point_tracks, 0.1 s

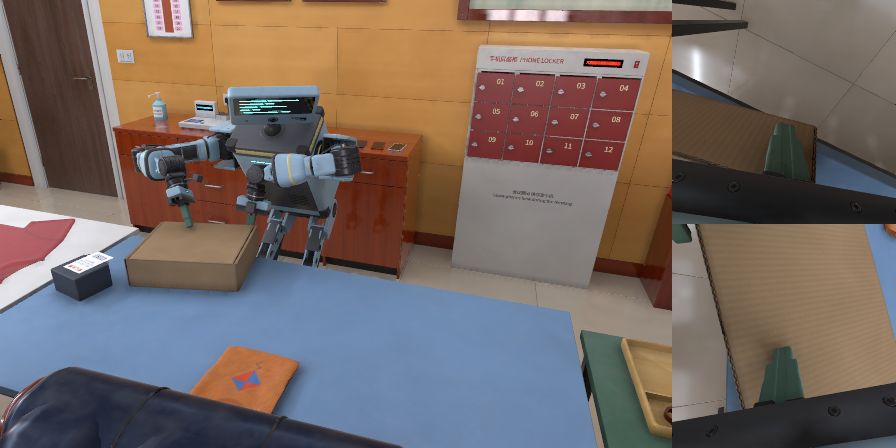R -494 -1 1601, 32 94 -10, -10 -7 -99, 0. L -307 29 1675, -21 96 18, 97 22 -6, 0. Base. Camera 1536, 1 -91 -41
0: (178.1, 189.2, 1.613)
1: (189.5, 222.8, 1.611)
2: (187.1, 222.3, 1.591)
10: (253.9, 198.2, 1.654)
11: (250.6, 231.9, 1.674)
12: (245.1, 230.7, 1.676)
base: (0.000, 0.000, 0.000)

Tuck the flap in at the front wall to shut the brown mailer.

0: (178.1, 190.6, 1.615)
1: (189.4, 224.2, 1.612)
2: (187.0, 223.8, 1.593)
10: (253.8, 198.2, 1.654)
11: (250.5, 232.0, 1.674)
12: (245.1, 230.7, 1.676)
